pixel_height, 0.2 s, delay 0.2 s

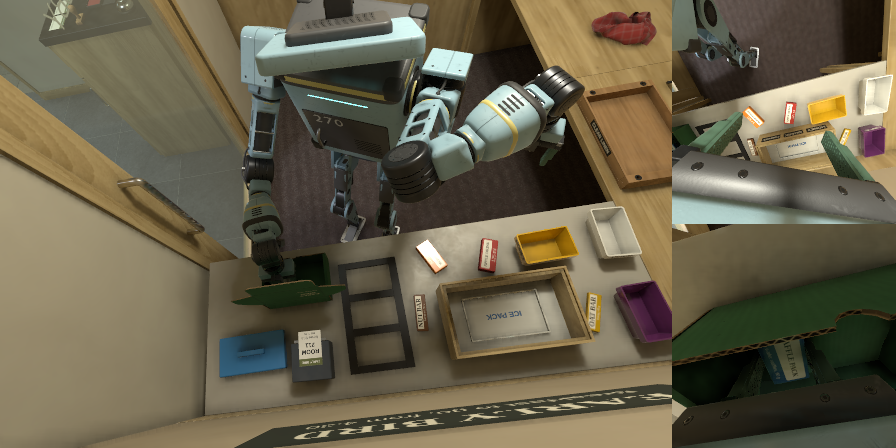R -329 1158 278, 4 97 -24, 99 -1 12, 55. L 346 773 491, 0 100 0, 93 0 -36, 110. Base. Camera 1182, -12 91 39, 99 13 0

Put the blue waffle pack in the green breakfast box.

R285284019500500500495 L516153409 B500500500
